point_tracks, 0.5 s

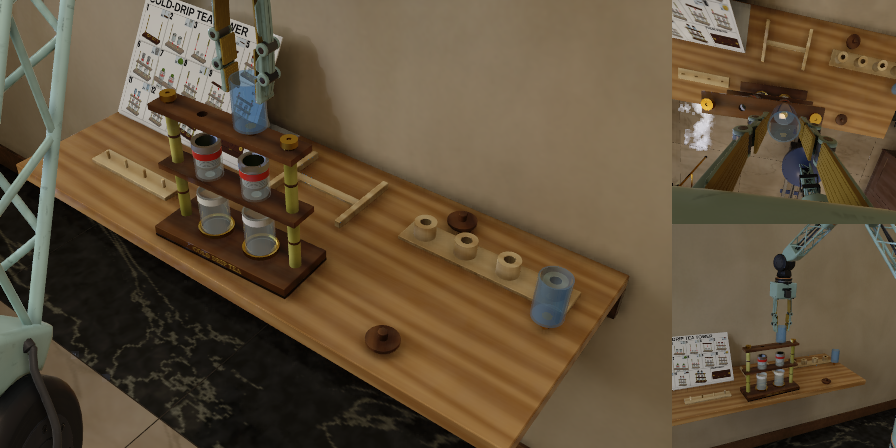R -142 -229 1209, 0 78 63, 82 36 -44, 57. Base. Camera 957, 0 -78 -63
0: (240.1, 7.0, 1.134)
1: (227.4, 72.7, 1.226)
2: (264.8, 86.0, 1.192)
base: (0.000, 0.000, 0.000)

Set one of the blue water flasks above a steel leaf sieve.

0: (240.8, 16.4, 1.143)
1: (230.6, 81.8, 1.233)
2: (262.9, 93.4, 1.204)
